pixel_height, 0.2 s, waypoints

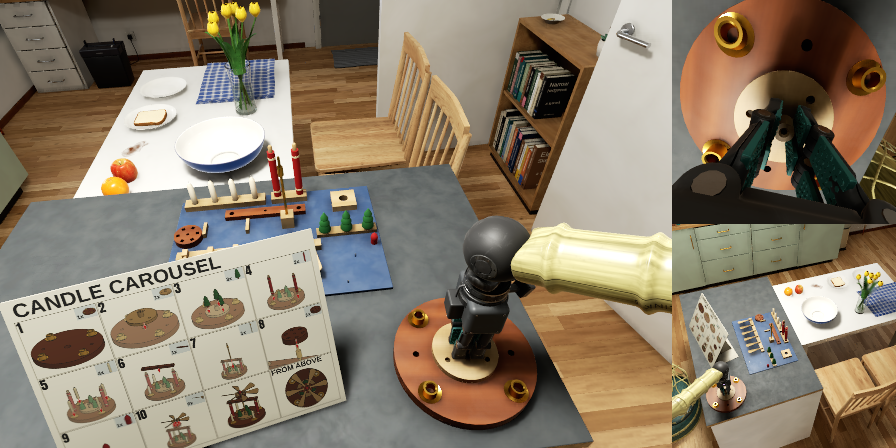R 198 641 378, 0 100 -1, -1 -1 -100, 16. Base. Camera 698, -2 69 73, 100 4 0

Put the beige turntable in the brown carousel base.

R466342058500500500519
